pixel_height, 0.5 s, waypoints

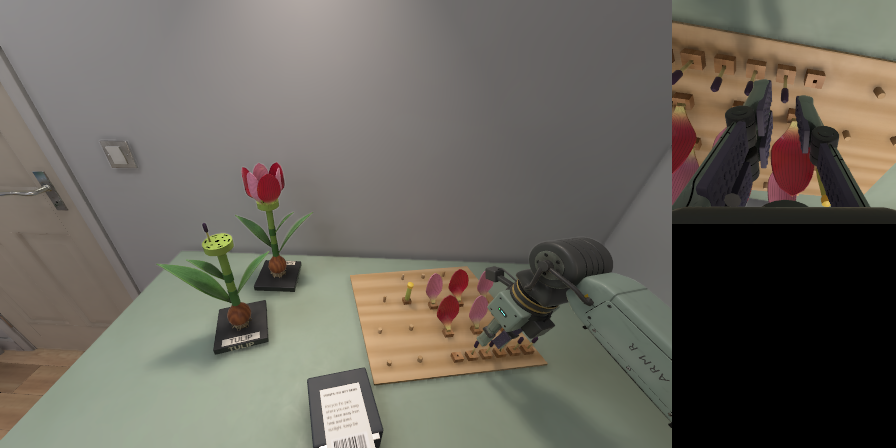R 327 480 330, -5 98 18, -96 0 -28, 19. Base. Head 14 31. Camera 590, 0 52 85, 100 0 0

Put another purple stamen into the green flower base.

R481342075501500500500 B500500500 E499500
